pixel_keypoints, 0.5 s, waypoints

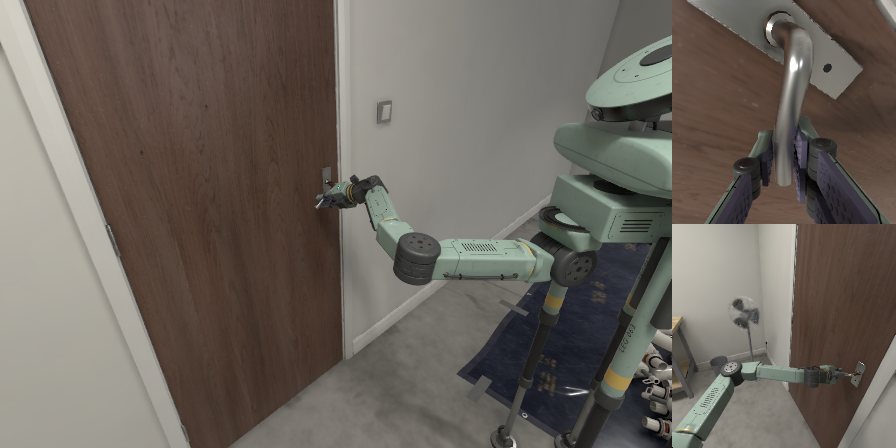R -49 -90 1240, -70 8 71, 61 59 53, 15. Camera 1455, -3 -89 -45

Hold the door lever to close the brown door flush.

R509451496483454493486462487
